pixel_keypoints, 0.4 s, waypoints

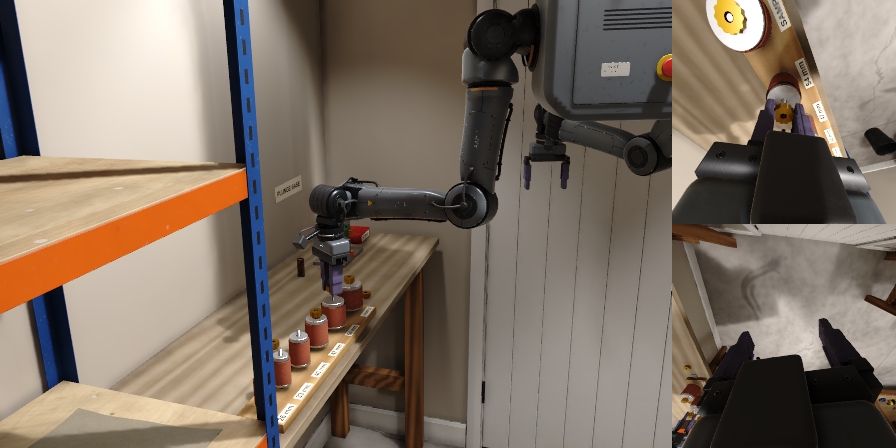R 618 -116 1823, 4 96 27, 99 -1 -11, 94. L -9 148 1454, 4 96 28, 51 22 -83, 27. Base. Camera 668, -4 -96 -27

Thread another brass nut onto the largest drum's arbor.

R709380500 L493524501499599505491593498 B500500500
